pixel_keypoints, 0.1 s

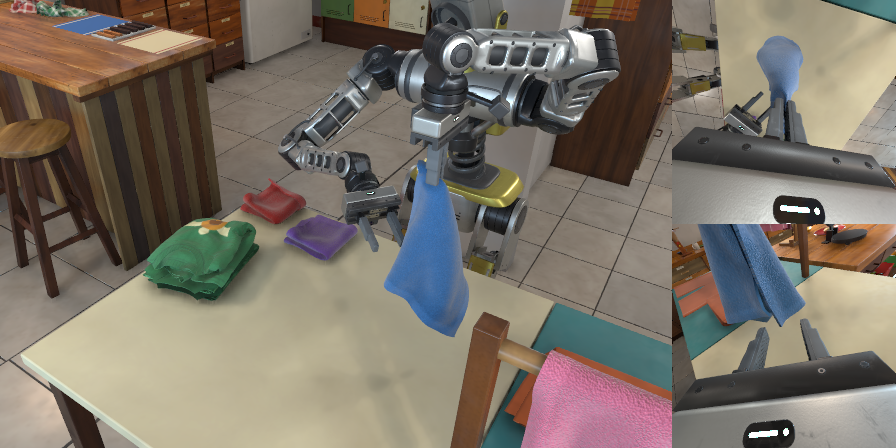R 100 35 1122, 30 76 -57, -95 17 -27, 45. L 162 -79 944, -1 83 56, -57 46 -68, 4. Base. Camera 1659, 1 -83 -56

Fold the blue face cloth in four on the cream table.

R534467494569531493538540493 L605324500595430502599423498 B500500500
